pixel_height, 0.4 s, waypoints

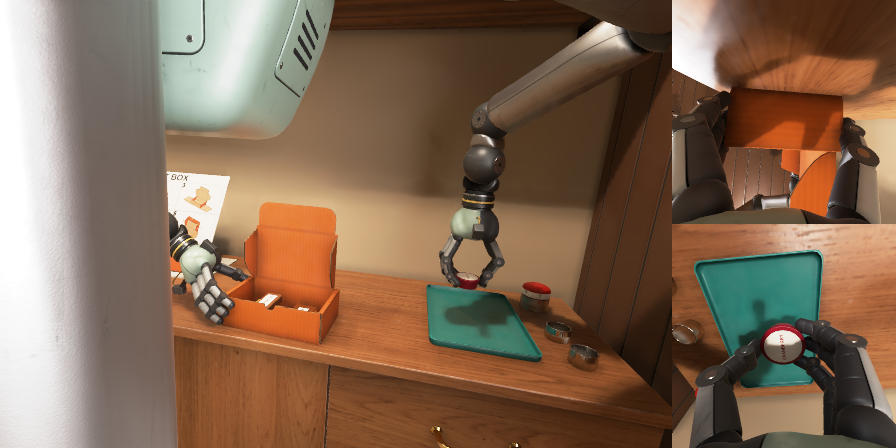R 286 240 683, 0 100 1, -97 0 23, 43, tips 0 -32 145, 23 21 147, 0 29 146, -23 15 146. L -190 316 692, 80 57 -20, 24 0 97, 122, tips 0 75 145, 23 -66 147, 0 -66 147, -23 -66 146. Base. Camera 354, 1 21 98, 100 -6 0

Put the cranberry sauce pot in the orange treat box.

R423283114499502500485t500505499i500496499m500497499r500498500 L238296037500500500485t500474507i500519503m500516503r500508502 B500500500
